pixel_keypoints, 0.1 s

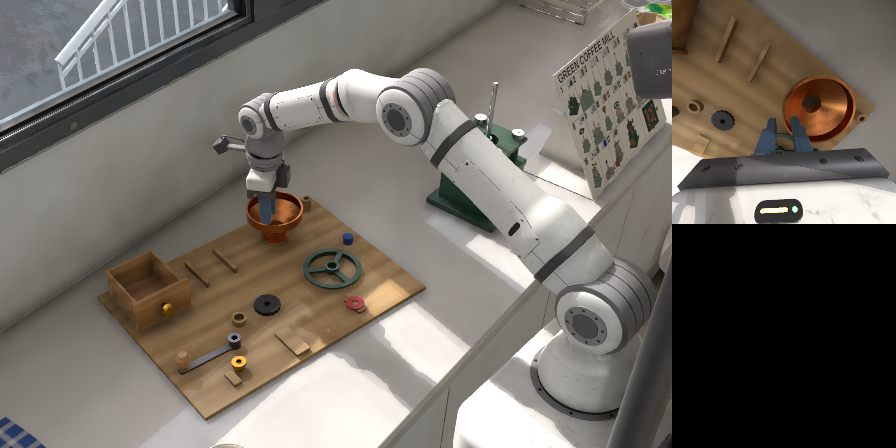R -134 -22 1776, -1 77 63, 19 -62 76, 21. Base. Camera 1233, 2 -77 -64

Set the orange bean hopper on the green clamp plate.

R428414502428496502433477502 B500500500
